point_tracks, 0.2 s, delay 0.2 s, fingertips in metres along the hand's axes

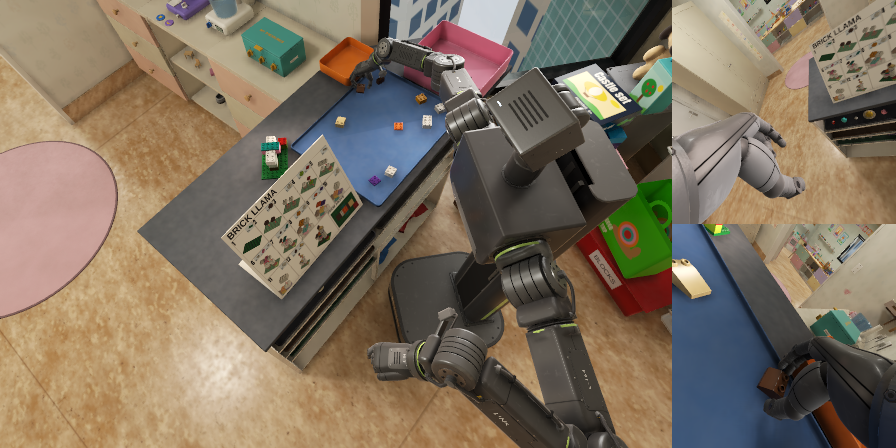R 104 -556 1535, 5 44 89, -97 -19 15, 42, tips 13 12 105, 20 67 105, 5 67 105, -8 34 56, -18 32 50. L 103 264 753, 6 44 89, 99 7 -10, 30, tips 13 -10 104, 12 -69 105, 5 -37 63, -8 -34 55, -17 -32 50. Base. Camera 1157, -6 -45 -89
0: (361.2, 59.6, 1.427)
1: (368.6, 85.4, 1.530)
2: (353.5, 83.3, 1.540)
3 thumb: (0.013, 0.012, 0.105)
4 index: (0.020, 0.067, 0.105)
5 middle: (0.005, 0.067, 0.105)
6 ring: (-0.008, 0.034, 0.056)
7 little: (-0.018, 0.032, 0.050)
10: (391.8, 348.0, 0.646)
11: (400.2, 358.6, 0.750)
12: (374.6, 355.8, 0.756)
13 thumb: (0.013, -0.010, 0.104)
14 index: (0.012, -0.069, 0.105)
15 middle: (0.005, -0.037, 0.063)
16 ring: (-0.008, -0.034, 0.055)
17 little: (-0.017, -0.032, 0.050)
base: (0.000, 0.000, 0.000)

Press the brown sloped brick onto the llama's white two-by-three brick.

0: (363.2, 61.5, 1.433)
1: (370.5, 87.1, 1.535)
2: (355.3, 85.0, 1.545)
6 ring: (-0.009, 0.034, 0.055)
10: (392.1, 348.1, 0.645)
11: (400.4, 358.7, 0.750)
12: (374.7, 355.9, 0.755)
13 thumb: (0.012, -0.010, 0.105)
16 ring: (-0.008, -0.034, 0.054)
